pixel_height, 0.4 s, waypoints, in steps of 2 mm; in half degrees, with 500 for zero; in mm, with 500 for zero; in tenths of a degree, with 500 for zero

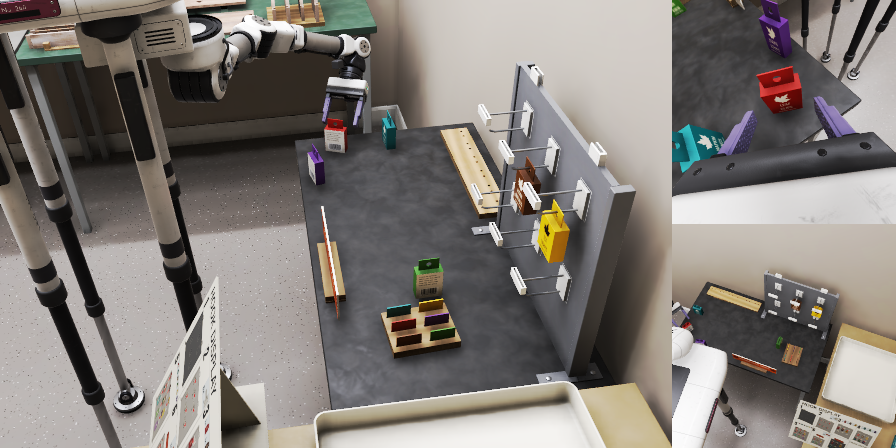R -34 981 1705, -24 62 -75, -95 0 30, 80. Base. Camera 1769, -3 62 78, 100 5 0

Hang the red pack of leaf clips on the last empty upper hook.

R336140376499500500500 B500500500
